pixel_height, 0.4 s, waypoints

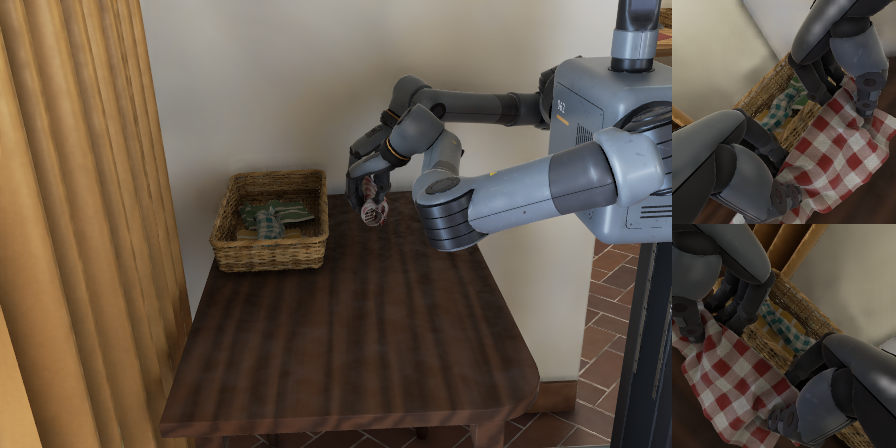R 54 532 1442, -1 100 0, -98 -1 -18, 6, tips 16 34 124, 24 58 125, 6 55 123, -13 54 121. L 47 535 1331, -3 99 11, 92 7 -39, 6, tips 18 -35 123, 25 -61 126, 6 -54 123, -13 -51 121. Base. Camera 648, -2 40 92, 100 4 0

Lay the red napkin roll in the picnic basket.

R362172140500502500494t502513496i499494498m500500500r500497499 L361190137499500499494t500489497i499511496m500500500r500500500 B500500500
